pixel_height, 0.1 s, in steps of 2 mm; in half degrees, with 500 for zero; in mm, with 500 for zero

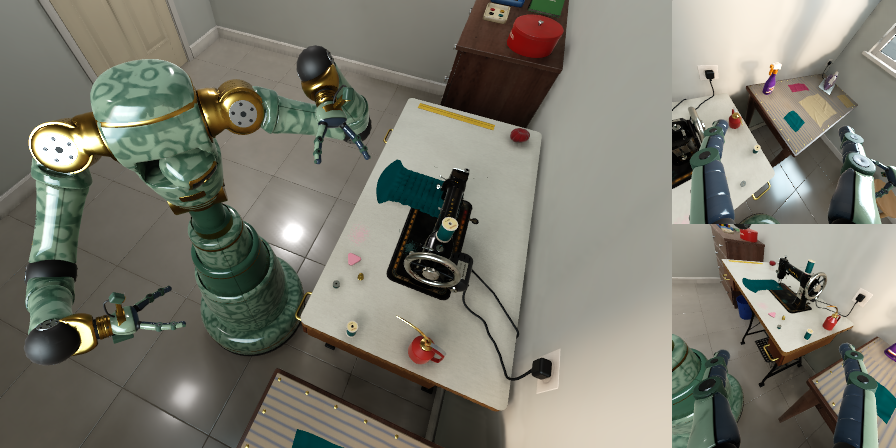R -291 605 214, 81 36 47, 57 -27 -78, 83, tips 0 -50 96, 0 49 97. L 19 409 407, 29 40 -87, -85 -32 -42, 83, tips 0 50 96, 0 -49 97. Camera 1650, 1 83 55, 100 -2 0

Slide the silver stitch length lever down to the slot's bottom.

R176309512500500500500 L342164610500500500500
